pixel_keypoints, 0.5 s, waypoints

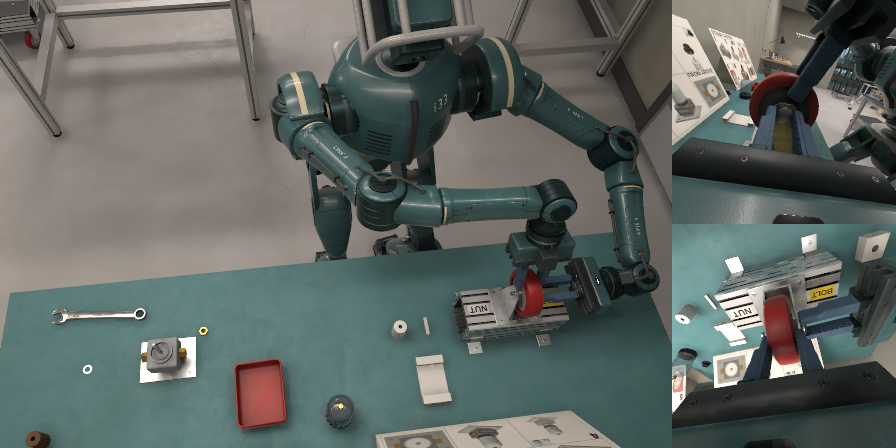R 387 115 1086, 3 74 67, 99 -10 6, 32. L 425 137 1113, -99 10 -10, -13 -87 47, 22. Base. Camera 1204, 2 -47 -88

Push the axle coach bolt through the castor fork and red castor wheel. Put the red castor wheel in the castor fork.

R704518501675586500706582500 L759588500700579503709617497 B500500500
